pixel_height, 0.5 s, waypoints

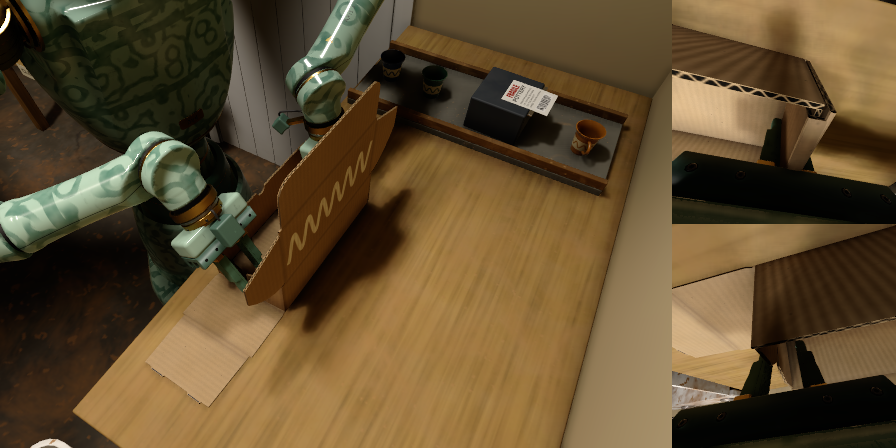R -127 613 351, 48 82 -32, 54 1 84, 30. L 9 651 570, 20 97 -12, 53 0 85, 9. Base. Camera 669, 0 81 59, 100 0 0

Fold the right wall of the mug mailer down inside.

R217273110516497515494 L369180017499497499491 B500500500
